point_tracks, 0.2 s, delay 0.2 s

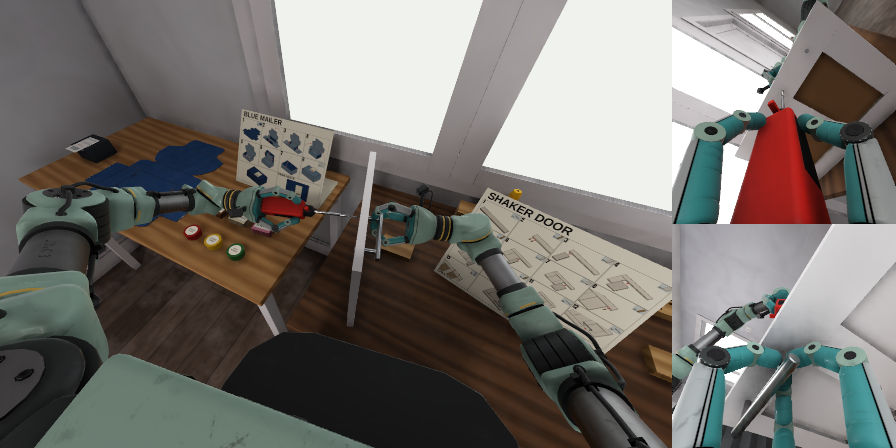R 86 -12 617, -98 -13 12, 1 64 77, 7, tips 0 -12 132, 10 6 132, -10 5 132. L -99 -36 638, 98 14 -10, -16 97 -19, 41, tips 0 25 146, 25 -16 145, -26 -17 145. Base. Head 16 48. Camera 725, 0 -66 -75
0: (420.4, 224.7, 0.602)
1: (370.6, 214.5, 0.607)
2: (369.5, 221.7, 0.628)
3: (0.000, -0.012, 0.132)
4: (0.010, 0.006, 0.132)
5: (-0.010, 0.005, 0.132)
10: (250.6, 202.7, 0.650)
11: (293.4, 220.7, 0.632)
12: (297.9, 197.4, 0.644)
13: (0.000, 0.025, 0.146)
14: (0.025, -0.016, 0.145)
15: (-0.026, -0.017, 0.145)
base: (0.000, 0.000, 0.000)
head: (0.286, 0.840)

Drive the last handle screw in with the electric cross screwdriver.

0: (420.0, 225.4, 0.604)
1: (370.2, 216.2, 0.611)
2: (369.5, 221.5, 0.626)
3: (0.000, 0.000, 0.124)
4: (-0.009, -0.003, 0.117)
5: (0.010, -0.003, 0.117)
10: (252.6, 202.6, 0.649)
11: (296.1, 217.7, 0.633)
12: (299.5, 200.2, 0.641)
13: (-0.001, 0.015, 0.141)
14: (-0.007, -0.006, 0.129)
15: (0.007, -0.008, 0.129)
